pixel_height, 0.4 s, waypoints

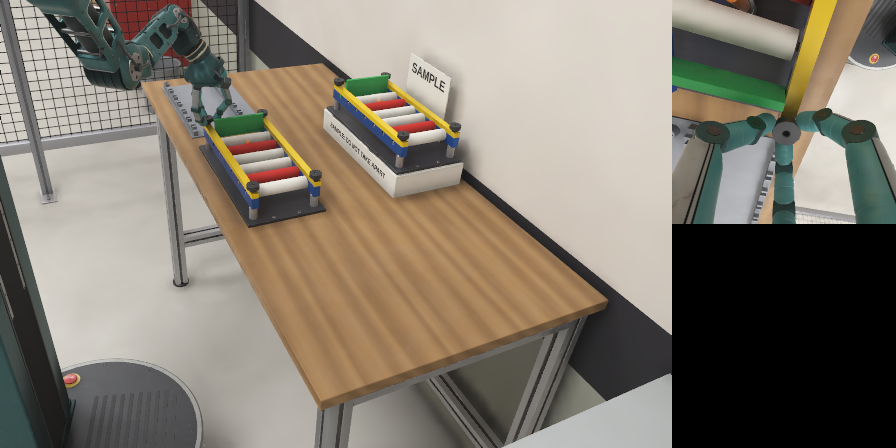R -272 665 1382, 0 100 0, -98 0 -20, 22, tips 0 -18 152, 19 11 152, -16 9 152. Base. Camera 756, 4 57 82, 100 -7 0

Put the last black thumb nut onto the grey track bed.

R207116091500500500504t500497500i502501500m498501500 B500500500
